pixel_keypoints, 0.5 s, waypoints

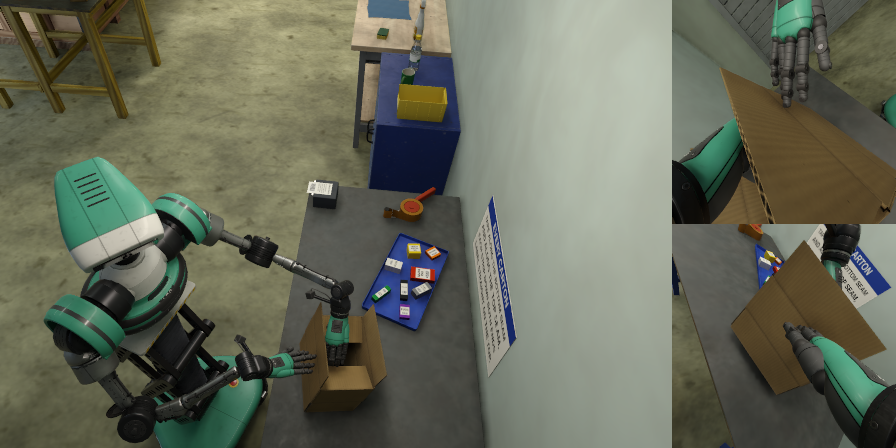R -173 480 1506, -2 66 75, 86 -37 36, 33, tips 55 104 75, 26 144 97, 3 159 94, -17 142 102, -40 123 85. L -14 413 1578, -2 65 76, 15 -75 64, 96, tips 14 11 123, 21 -105 125, 5 -104 125, -13 -107 122, -28 -105 102. Base. Camera 2457, 3 -65 -76

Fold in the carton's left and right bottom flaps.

R444696500437727498449718497t500500500m499485516r499504494l500500500 L496657502498661500493703504t502501500i500500500m500497500r500500500l500500500 B500500500
